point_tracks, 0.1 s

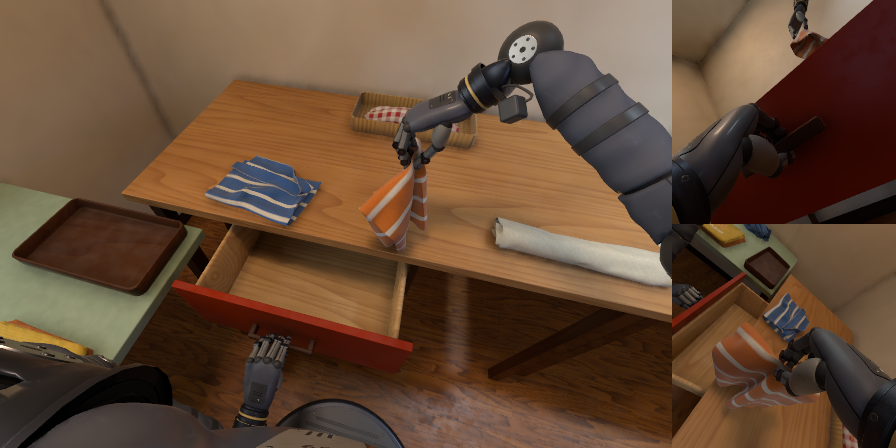R 149 -115 545, -1 62 79, -97 -20 15, 0, tips 18 44 122, 22 60 125, 4 59 125, -12 55 122, -27 56 109. L -118 280 682, 22 -44 87, -11 87 47, 3, tips 16 -34 123, 20 -54 125, 6 -49 124, -12 -56 121, -27 -61 109. Base. Head 15 52. Camera 1407, 0 -61 -79
0: (432.0, 101.1, 0.451)
1: (419.9, 162.6, 0.543)
2: (409.1, 160.8, 0.546)
3: (0.018, 0.044, 0.122)
4: (0.022, 0.060, 0.125)
5: (0.004, 0.059, 0.125)
6: (-0.012, 0.055, 0.122)
7: (-0.027, 0.056, 0.109)
10: (262.5, 390.2, 0.578)
11: (284.5, 345.3, 0.688)
12: (284.8, 338.7, 0.677)
13: (0.016, -0.034, 0.123)
14: (0.020, -0.054, 0.125)
15: (0.006, -0.049, 0.124)
16: (-0.012, -0.056, 0.121)
17: (-0.027, -0.061, 0.109)
base: (0.000, 0.000, 0.000)
head: (0.261, 0.907)

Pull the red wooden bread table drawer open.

0: (432.4, 101.0, 0.448)
1: (420.1, 162.7, 0.541)
2: (409.4, 160.9, 0.544)
3: (0.019, 0.063, 0.112)
4: (0.021, 0.045, 0.119)
5: (0.004, 0.052, 0.122)
6: (-0.012, 0.055, 0.121)
7: (-0.027, 0.057, 0.109)
10: (260.4, 397.5, 0.569)
11: (283.5, 350.4, 0.678)
12: (283.7, 344.6, 0.668)
13: (0.021, -0.073, 0.102)
14: (0.019, -0.031, 0.113)
15: (0.005, -0.042, 0.119)
16: (-0.012, -0.051, 0.119)
17: (-0.027, -0.056, 0.108)
